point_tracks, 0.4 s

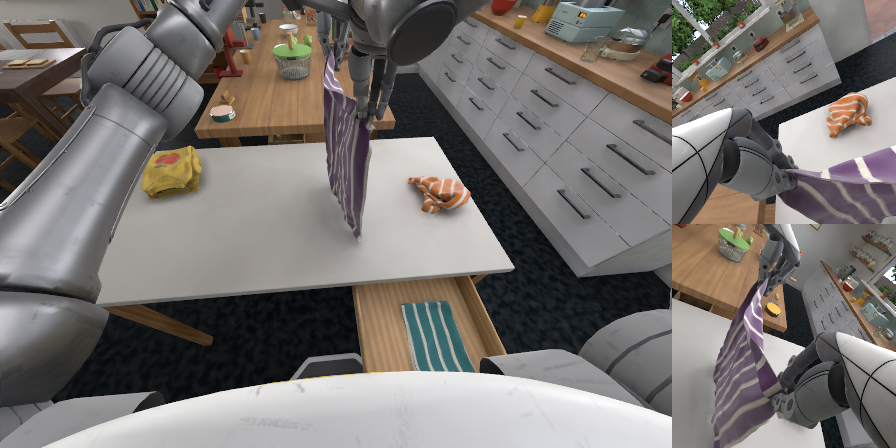R 50 -198 399, 0 60 80, 31 -76 57, 0, tips 19 50 132, 25 63 136, 7 61 134, -11 57 131. L -6 -392 546, 0 60 80, -90 34 -26, 0, tips 18 -46 135, 26 -55 136, 7 -54 137, -11 -51 131. Base. Camera 1415, 0 -60 -80
0: (372.5, 23.6, 0.303)
1: (361.8, 114.6, 0.394)
2: (364.6, 109.2, 0.405)
3: (0.019, 0.050, 0.132)
4: (0.025, 0.063, 0.136)
5: (0.007, 0.061, 0.134)
6: (-0.011, 0.057, 0.131)
10: (332.0, -7.9, 0.450)
11: (328.7, 62.9, 0.543)
12: (336.1, 61.6, 0.548)
13: (0.018, -0.046, 0.135)
14: (0.026, -0.055, 0.136)
15: (0.007, -0.054, 0.137)
16: (-0.011, -0.051, 0.131)
base: (0.000, 0.000, 0.000)

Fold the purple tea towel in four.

0: (357.1, 54.4, 0.328)
1: (350.3, 133.4, 0.418)
2: (353.2, 127.9, 0.429)
3: (0.020, 0.062, 0.127)
4: (0.023, 0.051, 0.131)
5: (0.006, 0.059, 0.133)
10: (322.7, 15.0, 0.473)
11: (321.2, 79.1, 0.567)
12: (328.4, 77.7, 0.572)
13: (0.021, -0.069, 0.125)
14: (0.022, -0.042, 0.131)
15: (0.006, -0.045, 0.132)
